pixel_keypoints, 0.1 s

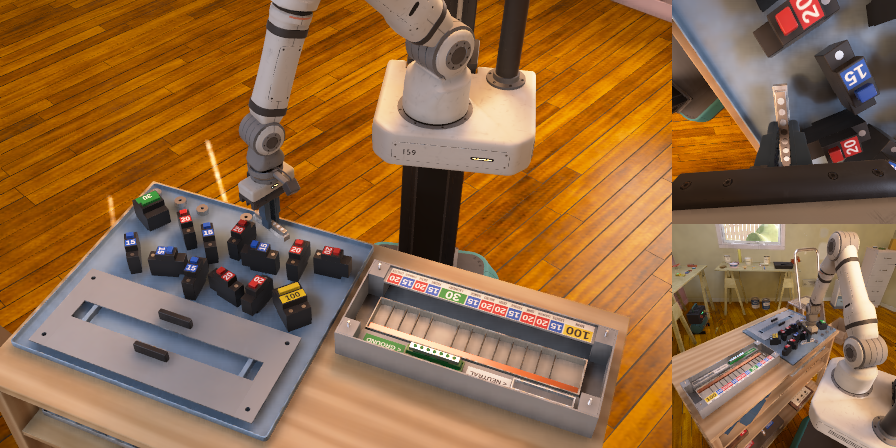R -136 -9 1691, 2 74 68, -72 48 -51, 11. Base. Camera 2003, -2 -73 -68

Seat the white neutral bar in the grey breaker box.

R434404475443469475435477478
